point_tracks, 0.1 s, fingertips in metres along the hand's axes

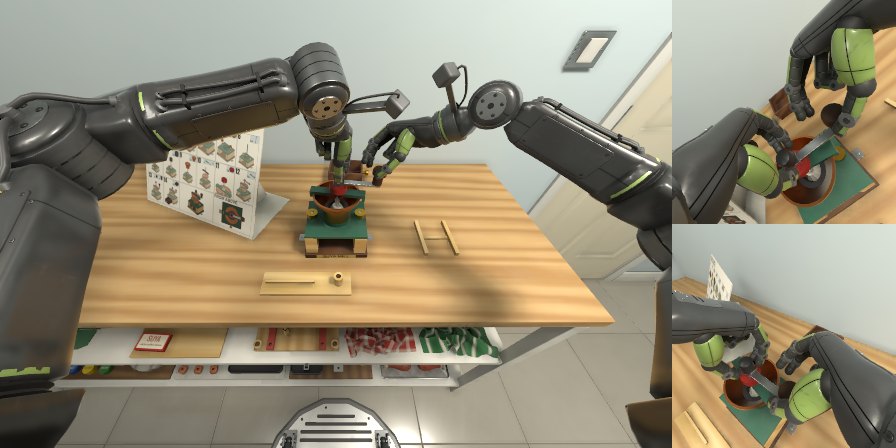R 81 -123 498, -60 69 40, -34 -67 66, 37, tips 15 21 124, 24 73 125, 6 73 126, -10 41 66, -22 39 59. L 9 -110 502, 0 70 71, -14 71 -70, 25, tips 15 -26 124, 23 -67 125, 6 -66 125, -10 -41 66, -21 -39 59. Base. Head 0 46. Camera 498, 0 -70 -72
0: (415.1, 116.0, 0.451)
1: (379.5, 172.3, 0.480)
2: (367.6, 158.7, 0.517)
3 thumb: (0.015, 0.021, 0.124)
4 index: (0.024, 0.073, 0.125)
5 middle: (0.006, 0.073, 0.126)
6 ring: (-0.010, 0.041, 0.066)
7 little: (-0.022, 0.039, 0.059)
10: (339.9, 113.7, 0.417)
11: (338.0, 177.6, 0.487)
12: (340.6, 166.0, 0.518)
13 thumb: (0.015, -0.026, 0.124)
14 index: (0.023, -0.067, 0.125)
15 middle: (0.006, -0.066, 0.125)
16 ring: (-0.010, -0.041, 0.066)
17 little: (-0.021, -0.039, 0.059)
base: (0.000, 0.000, 0.000)
head: (0.001, 0.798)

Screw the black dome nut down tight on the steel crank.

0: (414.9, 115.9, 0.451)
1: (379.3, 172.2, 0.480)
2: (367.5, 158.6, 0.517)
3 thumb: (0.015, 0.021, 0.125)
5 middle: (0.006, 0.072, 0.126)
7 little: (-0.021, 0.039, 0.059)
10: (338.8, 113.9, 0.417)
11: (336.9, 177.1, 0.488)
12: (339.8, 166.9, 0.516)
13 thumb: (0.015, -0.028, 0.124)
14 index: (0.023, -0.063, 0.125)
15 middle: (0.006, -0.062, 0.125)
head: (0.002, 0.798)
